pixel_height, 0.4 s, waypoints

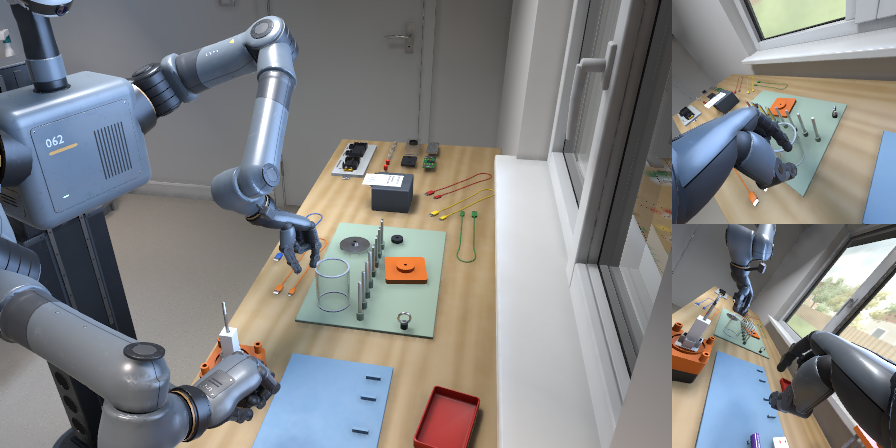R -135 619 587, 31 87 39, 55 -50 67, 18, tips 17 23 123, 26 70 125, 6 44 75, -13 40 67. L -86 646 977, 15 97 -20, -74 -2 -68, 8, tips 17 -29 124, 25 -63 125, 6 -44 75, -13 -40 67. Base. Camera 797, -2 49 87, 100 3 0

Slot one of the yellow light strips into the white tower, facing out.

R255397178500500500499t500500500i500500500m500500501r500500500 L344235141513445509499t499500500i500500500m500500500r500500500 B500500500
